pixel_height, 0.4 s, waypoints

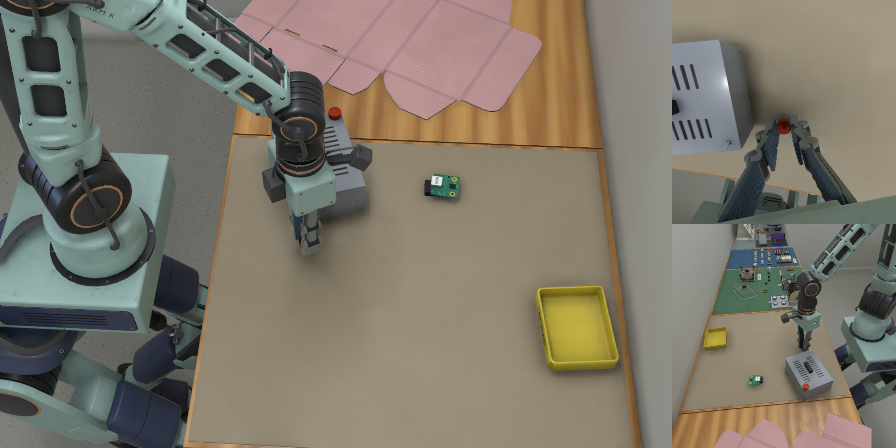R -56 1132 756, 0 100 0, 42 1 -91, 18. Base. Camera 1176, -1 82 57, 100 1 0

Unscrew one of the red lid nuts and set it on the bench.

R305243024499507499482 B499500500
